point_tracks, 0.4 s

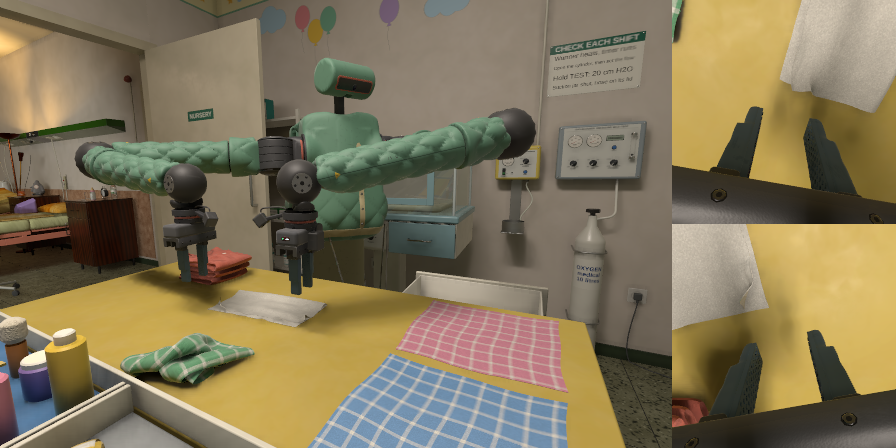R -328 115 791, 3 99 15, -40 15 -90, 40. L -69 124 696, 1 99 17, 41 -15 90, 36. Base. Camera 1143, -2 -99 -16
0: (188.8, 221.3, 0.773)
1: (203.4, 268.8, 0.818)
2: (183.4, 276.0, 0.764)
10: (299.6, 225.9, 0.676)
11: (307.7, 279.4, 0.721)
12: (294.0, 288.1, 0.671)
base: (0.000, 0.000, 0.000)

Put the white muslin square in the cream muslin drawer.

0: (186.0, 223.5, 0.748)
1: (200.6, 272.2, 0.794)
2: (185.6, 280.3, 0.736)
10: (304.2, 222.7, 0.723)
11: (306.4, 272.8, 0.772)
12: (299.7, 281.2, 0.714)
